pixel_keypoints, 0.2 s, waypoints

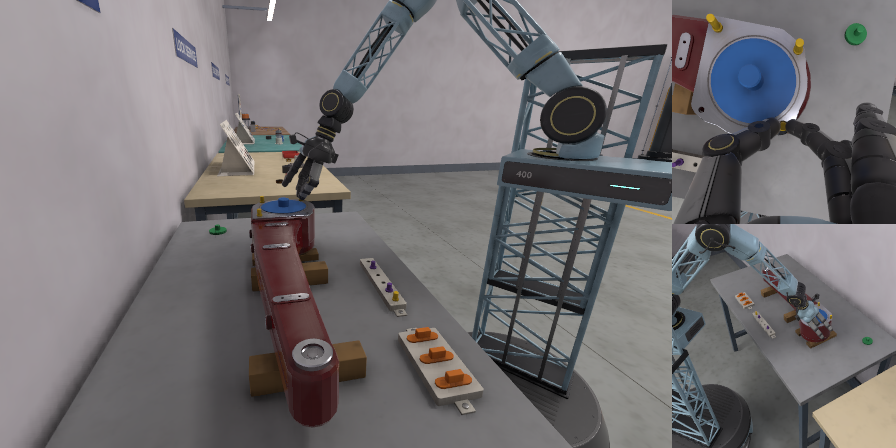R -107 -101 1058, -39 91 15, -36 -30 88, 6, tips 0 -17 175, 30 102 174, 0 12 177, -30 95 176. Camera 441, 1 -94 -34

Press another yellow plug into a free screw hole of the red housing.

R480397500466453496464449504t500499500i500500500m500501500r500500500
